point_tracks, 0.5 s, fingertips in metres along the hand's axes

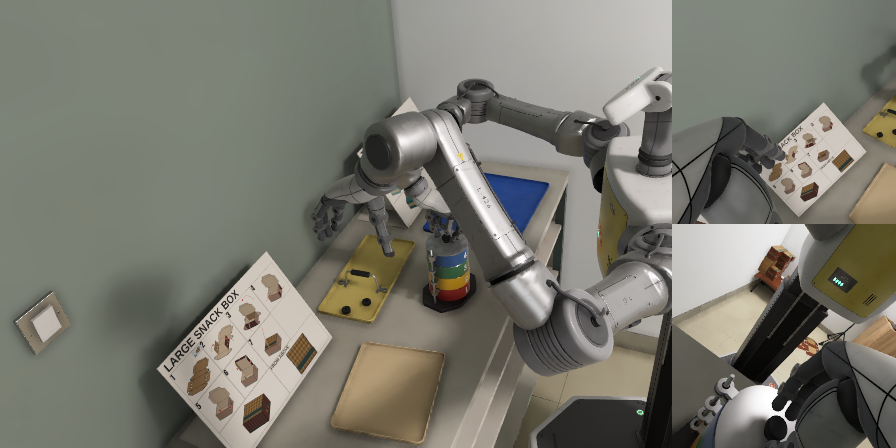R 291 26 1639, 16 81 57, 88 15 -46, 28, tips 15 28 134, 25 72 135, 6 72 135, -11 46 62. L 41 21 1027, 15 81 57, 77 26 -58, 104, tips 9 10 133, 25 -112 135, 6 -113 135, -11 -113 131. Base. Camera 1995, -15 -81 -56
0: (442.3, 195.1, 1.571)
1: (436.2, 231.6, 1.650)
2: (453.6, 234.4, 1.628)
3 thumb: (0.015, 0.028, 0.134)
4 index: (0.025, 0.072, 0.135)
5 middle: (0.006, 0.072, 0.135)
6 ring: (-0.011, 0.046, 0.062)
10: (349.5, 174.1, 0.958)
11: (390.4, 246.3, 0.991)
12: (330.9, 226.0, 1.062)
13 thumb: (0.009, 0.010, 0.133)
14 index: (0.025, -0.112, 0.135)
15 middle: (0.006, -0.113, 0.135)
16 ring: (-0.011, -0.113, 0.131)
base: (0.000, 0.000, 0.000)

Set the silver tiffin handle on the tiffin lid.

0: (430.8, 177.5, 1.549)
1: (423.0, 214.1, 1.633)
2: (444.8, 219.2, 1.600)
3 thumb: (0.013, 0.021, 0.134)
4 index: (0.025, 0.080, 0.136)
5 middle: (0.007, 0.080, 0.135)
6 ring: (-0.011, 0.044, 0.070)
10: (349.6, 174.0, 0.958)
11: (390.5, 246.2, 0.991)
12: (331.0, 225.8, 1.062)
